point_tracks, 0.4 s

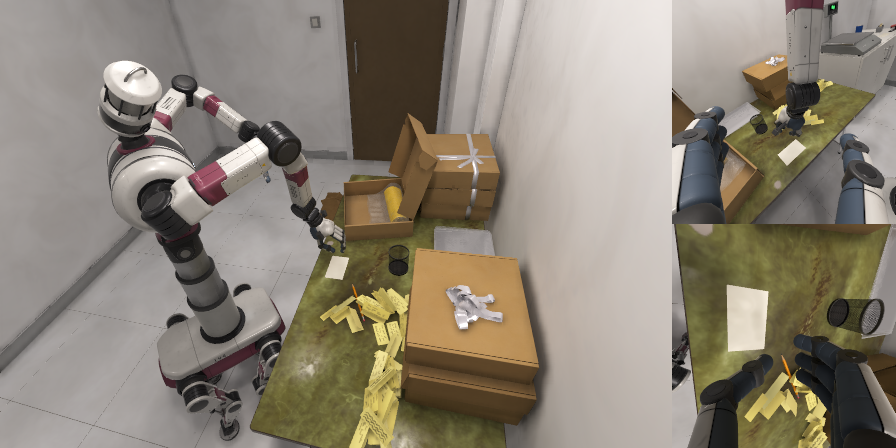R 3 92 1362, 51 67 53, 86 -37 -35, 24, tips 0 -22 145, 23 20 146, 0 20 146, -23 20 147. L -204 -217 1329, 65 67 -36, -76 62 -20, 126, tips 0 76 145, 23 -74 147, 0 -74 147, -23 -74 147. Camera 1078, -9 -77 -64
0: (319.5, 225.9, 1.298)
1: (331.1, 248.2, 1.370)
2: (340.8, 244.3, 1.354)
3: (0.000, -0.022, 0.145)
4: (0.023, 0.020, 0.146)
5: (0.000, 0.020, 0.146)
6: (-0.023, 0.020, 0.147)
10: (263.9, 147.8, 1.372)
11: (266.8, 177.7, 1.314)
12: (296.7, 155.2, 1.343)
13: (0.000, 0.076, 0.145)
14: (0.023, -0.074, 0.147)
15: (0.000, -0.074, 0.147)
16: (-0.023, -0.074, 0.147)

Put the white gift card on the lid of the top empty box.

0: (322.3, 236.2, 1.369)
1: (332.4, 257.0, 1.442)
2: (341.7, 253.4, 1.428)
5: (0.000, 0.021, 0.147)
6: (-0.023, 0.021, 0.147)
10: (263.9, 147.8, 1.372)
11: (266.7, 177.7, 1.314)
12: (296.7, 155.3, 1.343)
